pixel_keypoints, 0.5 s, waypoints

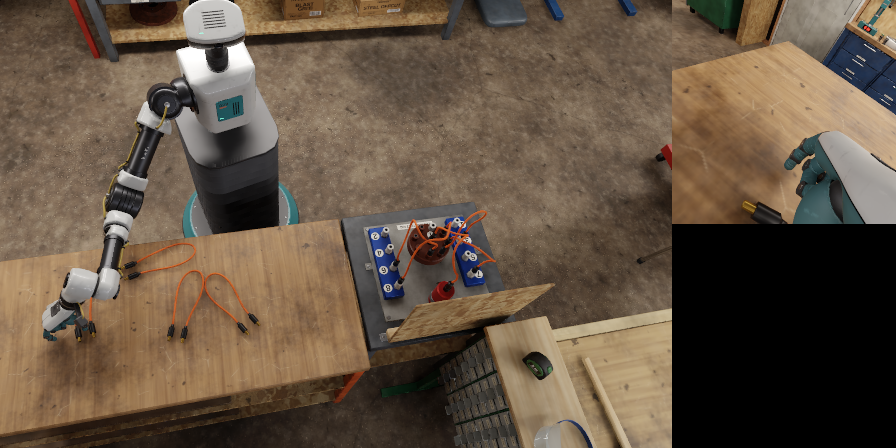R -782 319 1459, -2 60 80, -92 31 -26, 47, tips 15 4 123, 15 89 124, 7 43 74, -10 41 66, -21 39 59. Base. Camera 2387, 10 -45 -89

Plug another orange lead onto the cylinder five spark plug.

R228628509259649509232663507t500500500r500500500l500500500 B500500500
